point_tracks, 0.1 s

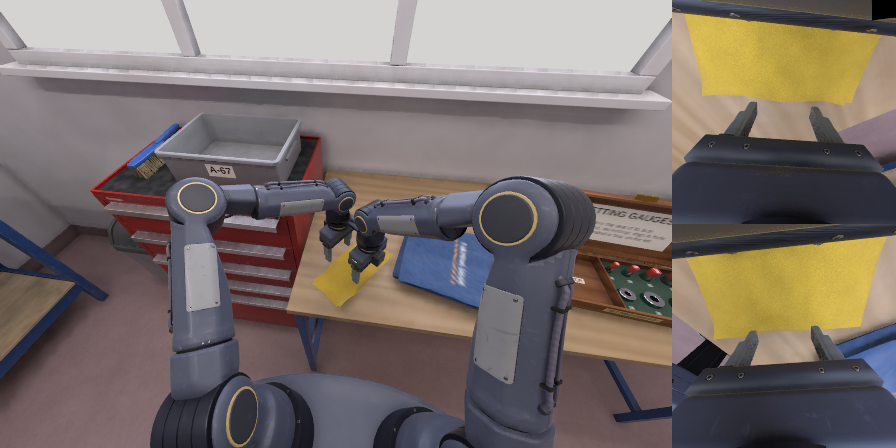R 87 137 732, 0 68 73, 68 -54 49, 76. L 7 81 782, 0 68 73, -69 53 -50, 76. Base. Head 8 47. Camera 1481, 0 -68 -73
0: (368.0, 244.1, 0.644)
1: (353.6, 279.4, 0.708)
2: (373.9, 259.0, 0.756)
10: (337.5, 222.7, 0.694)
11: (326.5, 257.5, 0.758)
12: (347.1, 239.9, 0.806)
base: (0.000, 0.000, 0.000)
head: (0.140, 0.819)

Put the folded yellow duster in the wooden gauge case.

0: (368.2, 244.3, 0.644)
1: (353.5, 279.5, 0.708)
2: (374.1, 259.4, 0.755)
10: (337.7, 222.5, 0.694)
11: (326.6, 257.3, 0.758)
12: (347.3, 239.8, 0.806)
